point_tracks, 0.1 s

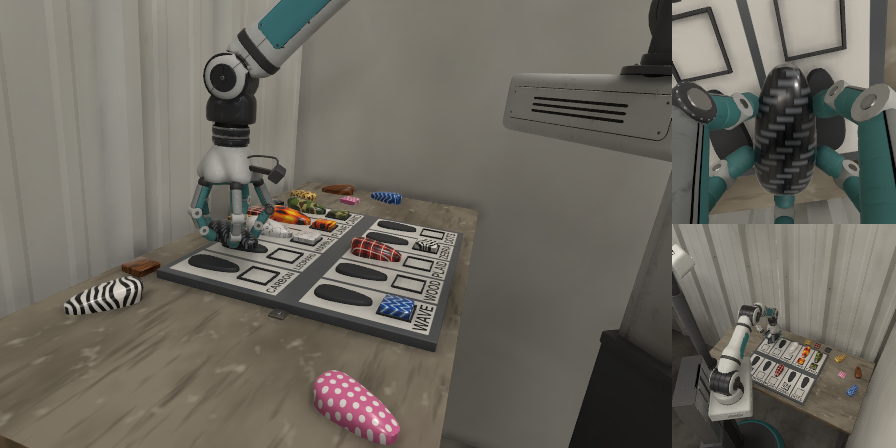R -184 11 765, -9 95 31, -99 -6 -11, 62, tips 0 -41 147, 41 -12 146, 19 26 145, -26 36 147, -30 -9 144. Base. Camera 330, 9 -95 -31
0: (229.6, 160.8, 0.729)
1: (252.5, 231.0, 0.770)
2: (204.0, 228.2, 0.761)
3: (0.000, -0.041, 0.147)
4: (0.041, -0.012, 0.146)
5: (0.019, 0.026, 0.145)
6: (-0.026, 0.036, 0.147)
7: (-0.030, -0.009, 0.144)
base: (0.000, 0.000, 0.000)

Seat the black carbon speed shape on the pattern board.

0: (212.1, 168.6, 0.707)
1: (231.9, 239.1, 0.753)
2: (190.0, 239.0, 0.735)
3: (0.000, -0.029, 0.143)
4: (0.023, -0.014, 0.141)
5: (0.013, 0.021, 0.142)
6: (-0.015, 0.021, 0.142)
7: (-0.025, -0.005, 0.142)
